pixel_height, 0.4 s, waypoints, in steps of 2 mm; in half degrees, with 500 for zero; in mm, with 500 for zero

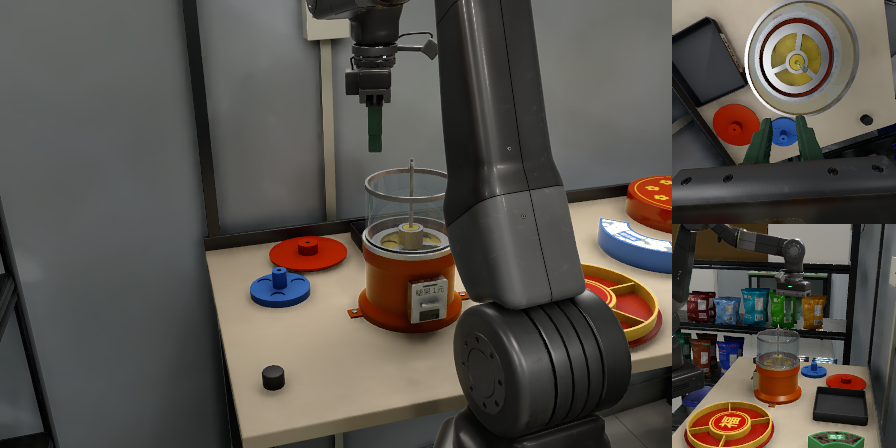R 54 281 1020, 0 100 1, -5 1 -100, 26. Camera 1364, -1 38 92, 100 3 0

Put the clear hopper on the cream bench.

R409125562499479500500
